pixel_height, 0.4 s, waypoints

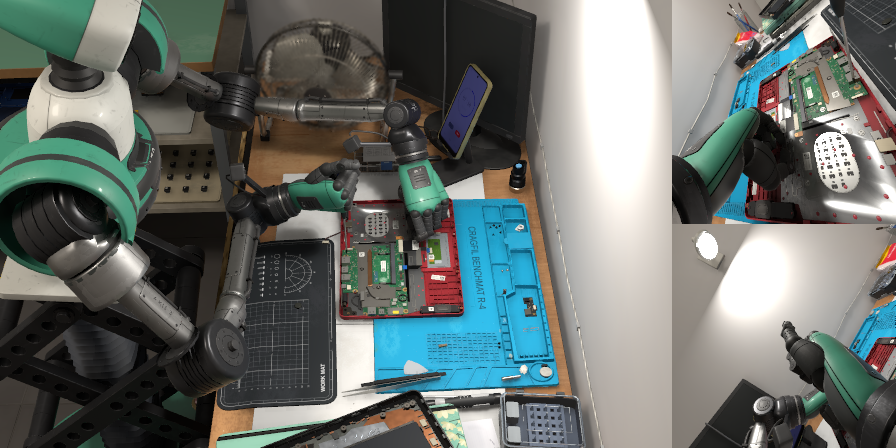R -19 1025 1278, 69 -33 64, 64 -13 -76, 0, tips 54 100 77, 23 46 56, 5 44 53, -13 42 46, -29 40 43. L 75 1237 1296, 1 100 -1, -29 2 96, 1, tips 18 -35 107, 18 -58 108, 6 -43 74, -10 -40 66, -22 -39 60. Base. Camera 1246, -4 68 73, 100 6 0

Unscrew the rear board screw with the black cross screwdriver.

R359149224500501500500t501500500i500501500m500501500r500502499l499502499 L414235003501500501501t500500499i500500501m500500500r500500500l500500500 B500500500
